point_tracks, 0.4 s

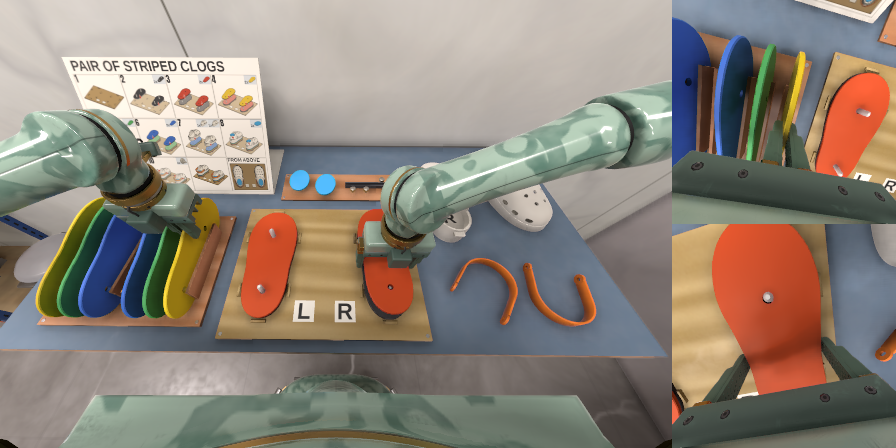R 103 78 466, -1 53 85, 100 2 0, 97. L -285 15 438, -1 49 87, 100 1 0, 6. Base. Head 0 55. Camera 457, 0 -57 -82
0: (399.0, 231.8, 0.365)
1: (356.3, 260.3, 0.466)
2: (412.6, 261.1, 0.467)
10: (144.1, 193.3, 0.334)
11: (195.8, 230.7, 0.438)
12: (182.6, 230.6, 0.438)
base: (0.000, 0.000, 0.000)
head: (0.001, 0.960)

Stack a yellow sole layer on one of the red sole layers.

0: (397.6, 235.2, 0.373)
1: (352.9, 262.4, 0.474)
2: (414.3, 263.3, 0.475)
10: (144.7, 194.3, 0.335)
11: (196.6, 231.3, 0.439)
12: (182.6, 231.2, 0.439)
